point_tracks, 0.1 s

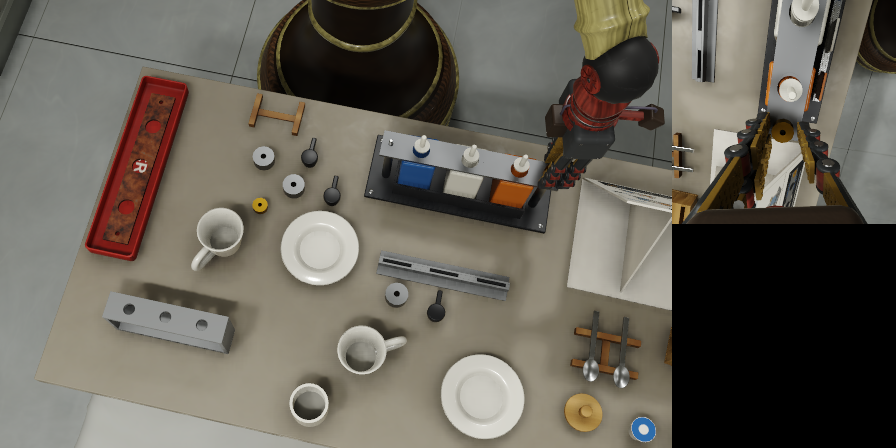R 322 -83 1172, -1 34 94, 1 -94 34, 29. Camera 1221, 0 -34 -94
0: (578.2, 129.0, 1.059)
1: (555.6, 181.7, 1.163)
2: (552.7, 150.9, 1.180)

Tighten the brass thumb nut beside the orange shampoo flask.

0: (577.9, 129.1, 1.059)
1: (563.4, 179.9, 1.164)
2: (544.6, 152.8, 1.179)
